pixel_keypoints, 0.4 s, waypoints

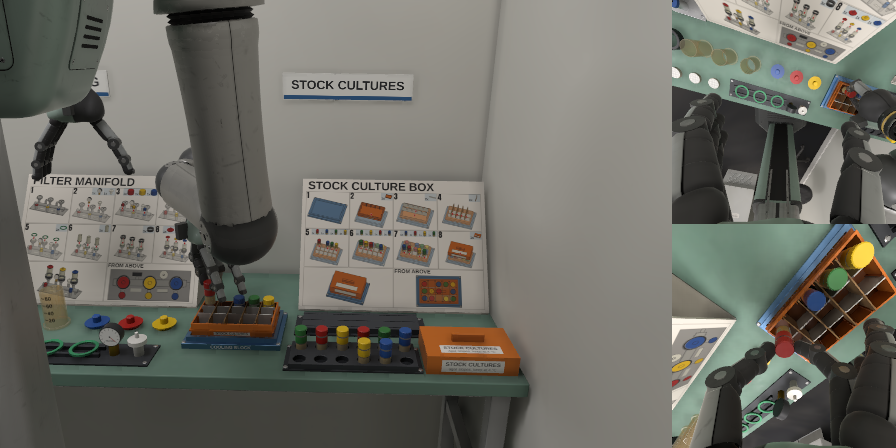R -259 114 1002, 0 95 30, 69 22 -69, 18, tips 0 -18 145, 23 88 140, 0 18 147, -23 88 140. L -466 -105 914, -1 95 31, 98 -5 19, 126, tips 0 76 145, 23 -74 147, 0 -74 147, -23 -74 147. Base. Camera 529, 1 -95 -32

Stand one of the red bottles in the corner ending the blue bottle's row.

R369520512371601506376605516t500505499i500502499m500493498r500502499 L240316501291413500207416501 B500500500
